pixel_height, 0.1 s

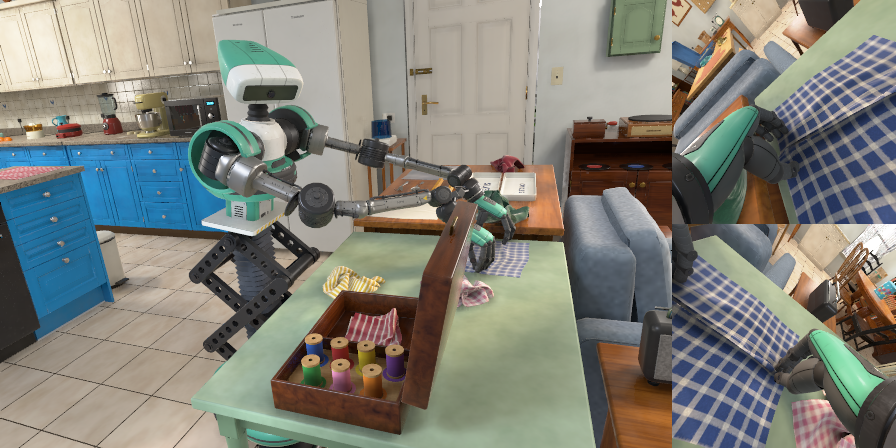R 347 548 1179, 0 100 0, 91 0 -42, 0, tips 14 37 125, 21 49 125, 4 50 125, -13 47 122, -28 49 109. L 444 549 1362, 1 100 0, -90 1 43, 49, tips 15 -15 124, 21 -79 125, 4 -80 125, -12 -80 121, -28 -82 109. Base. Camera 564, -3 32 95, 100 9 0

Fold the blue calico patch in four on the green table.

R479266010500500500500t502515495i499492497m500498499r500500500l500500500 L493240010500500500502t500502500i500499500m500500500r500500500l500500500 B500500500
